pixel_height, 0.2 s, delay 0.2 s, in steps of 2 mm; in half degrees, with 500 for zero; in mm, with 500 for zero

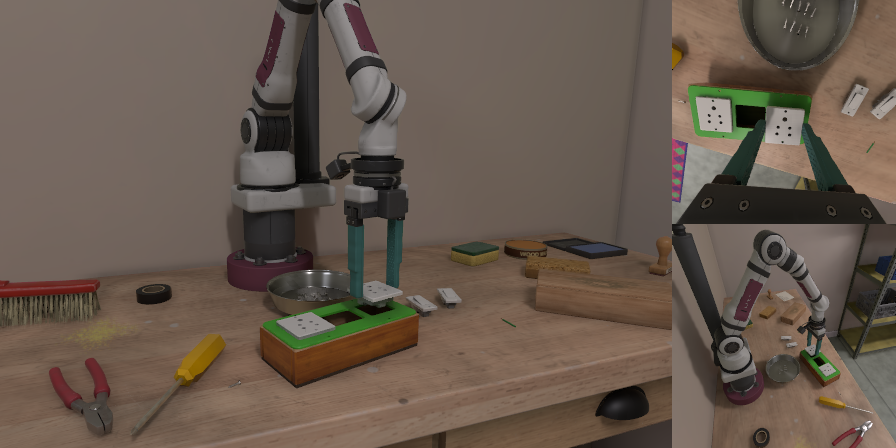R 54 218 648, 0 100 0, 82 0 57, 53. Camera 1185, 0 20 98, 100 0 0

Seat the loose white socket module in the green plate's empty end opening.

R374290478500500500490
